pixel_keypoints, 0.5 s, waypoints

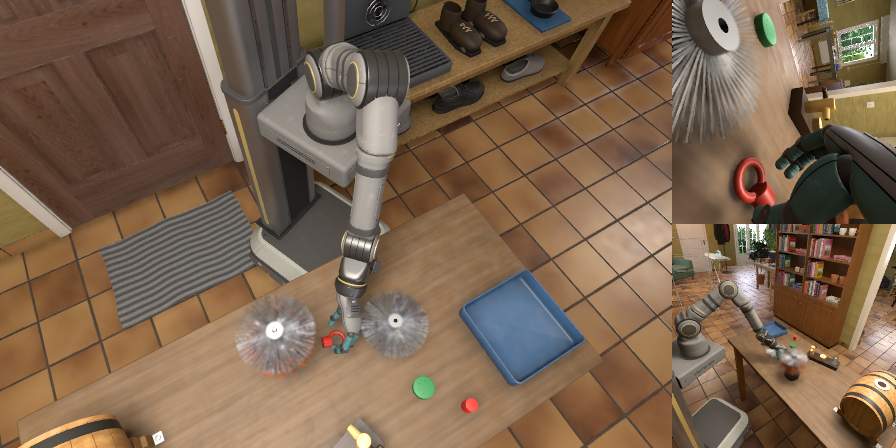R -1 237 918, -47 58 66, 28 81 -52, 40, tips 13 13 104, 18 66 106, 3 66 105. Base. Camera 956, 0 -49 -87

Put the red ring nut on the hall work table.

R525632519492652510501686518t500500500i500500500m500499500 B500500500
